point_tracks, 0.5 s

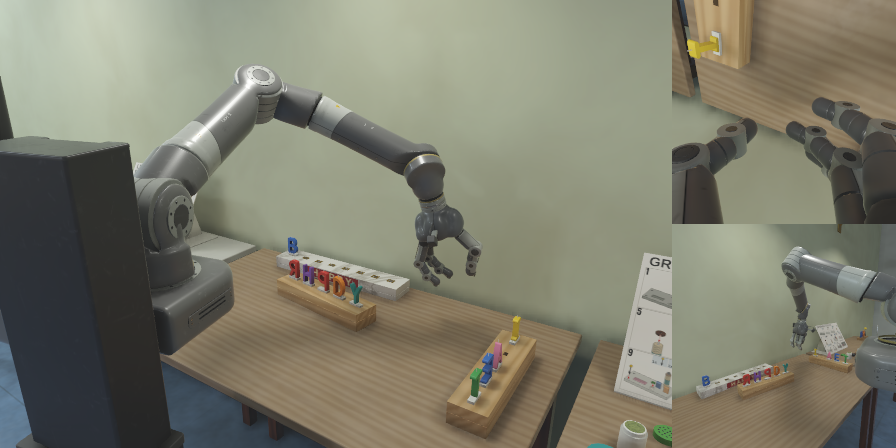R 284 111 1230, 33 86 39, -87 13 47, 31, tips 0 -42 176, 30 39 178, 0 12 178, -30 38 178. Camera 680, -2 -95 -32
0: (439.1, 226.2, 1.183)
1: (462.1, 267.5, 1.218)
2: (441.4, 269.2, 1.242)
3: (0.000, -0.042, 0.176)
4: (0.030, 0.039, 0.178)
5: (0.000, 0.012, 0.178)
6: (-0.030, 0.038, 0.178)

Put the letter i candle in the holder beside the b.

0: (489.3, 244.0, 1.104)
1: (514.9, 289.4, 1.127)
2: (492.6, 289.2, 1.160)
5: (0.000, 0.013, 0.178)
6: (-0.030, 0.039, 0.178)
